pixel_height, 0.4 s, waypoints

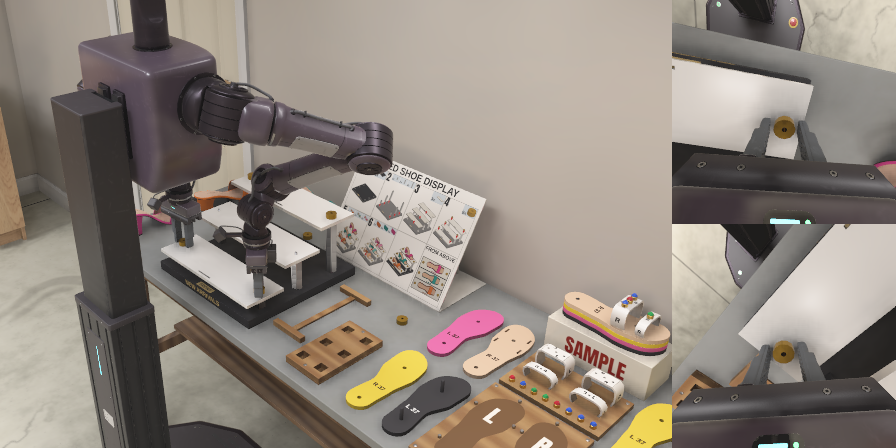R -179 1027 1576, 0 100 0, -5 0 100, 35. L -400 1027 1806, 0 100 1, -76 0 65, 35. Base. Camera 1106, 0 48 88, 100 -1 0

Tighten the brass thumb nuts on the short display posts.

R258286079500500500477 L183239079500501500479 B500500500
